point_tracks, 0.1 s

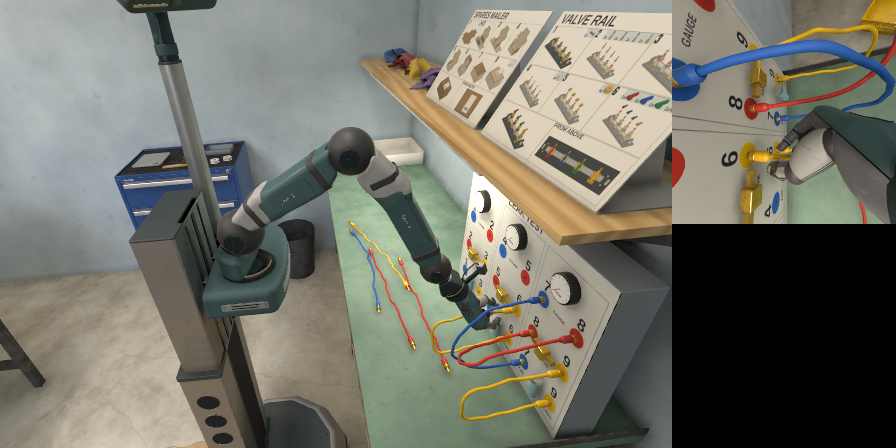R 423 235 963, 82 10 57, 4 97 -22, 10, tips 15 28 124, 15 65 125, 6 43 74. Base. Camera 909, -6 -85 -52
0: (467.2, 313.6, 0.895)
1: (494.1, 305.7, 0.967)
2: (495.7, 317.6, 0.960)
3: (0.015, 0.028, 0.124)
4: (0.015, 0.065, 0.125)
5: (0.006, 0.043, 0.074)
base: (0.000, 0.000, 0.000)

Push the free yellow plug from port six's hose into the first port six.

0: (467.4, 313.4, 0.895)
1: (494.1, 305.7, 0.967)
2: (495.7, 317.7, 0.960)
3: (0.015, 0.028, 0.125)
